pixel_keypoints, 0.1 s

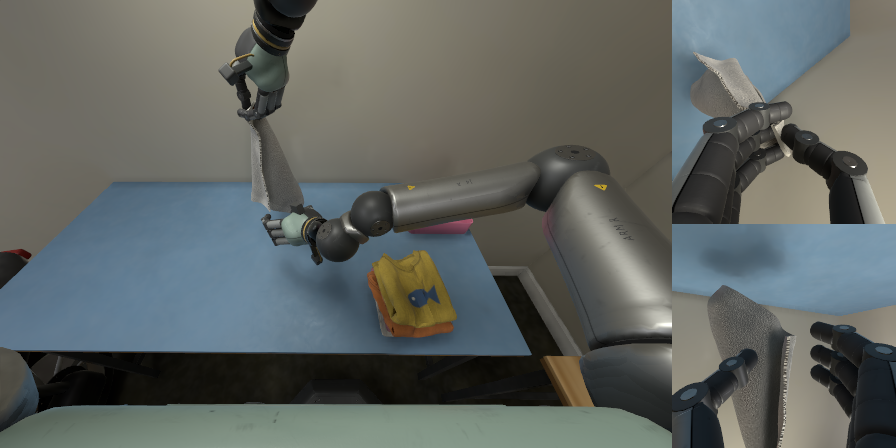R -133 -14 578, -59 -18 79, -74 50 -44, 49, tips 0 -34 145, 23 32 147, 0 33 146, -23 33 146. L -180 -245 465, -53 28 80, -68 -71 -21, 0, tips 0 6 143, 23 -3 144, 0 -12 148, -23 -5 144. Base. Head 0 49. Camera 601, 0 -66 -75

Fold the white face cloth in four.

R465502526454477513433495521t500502500i500499500m500499500r500500500 L429247500410319501415327498t500491495i500499500m500512496r500501500 B500500500 E501500
